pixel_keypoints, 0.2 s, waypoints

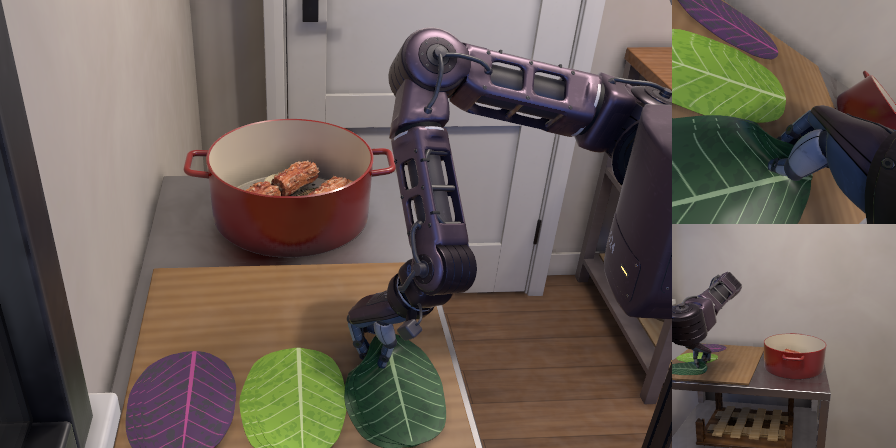R 49 185 1066, 3 85 53, -85 -25 46, 3, tips 12 22 105, 19 39 104, 5 37 105, -9 34 55, -18 33 49. Base. Camera 763, 2 -84 -55

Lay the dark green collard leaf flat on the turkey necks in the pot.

R533590499539697500527690499t502518495i499496498m499495497r501500497l501500498 B500500500
